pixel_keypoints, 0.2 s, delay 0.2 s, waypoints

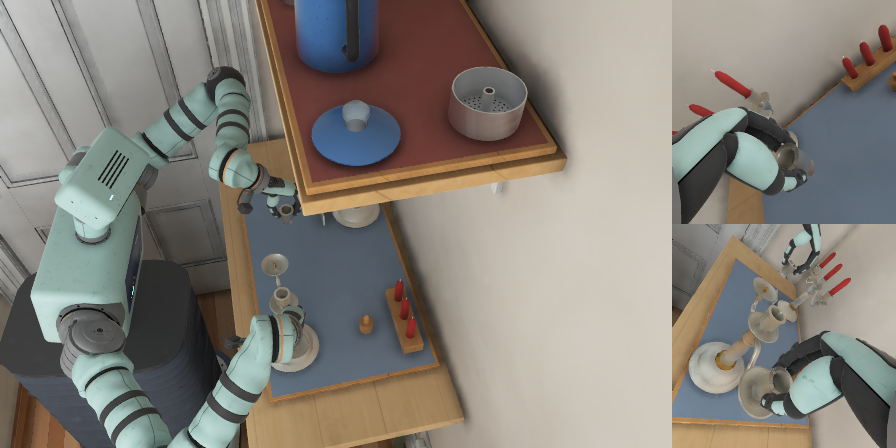R -84 218 1156, 3 63 78, 28 -75 59, 24, tips 13 21 105, 20 57 105, 5 58 105. L -112 -28 1355, 3 62 78, -93 30 -21, 24, tips 13 -21 104, 21 -58 105, 5 -58 105. Base. Camera 1273, -3 -63 -78

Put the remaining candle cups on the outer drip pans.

R450619501453678504459657497t502512498i499495499m500494498 L432464438432521444446516442t501491498i499505499m501505499 B500499500
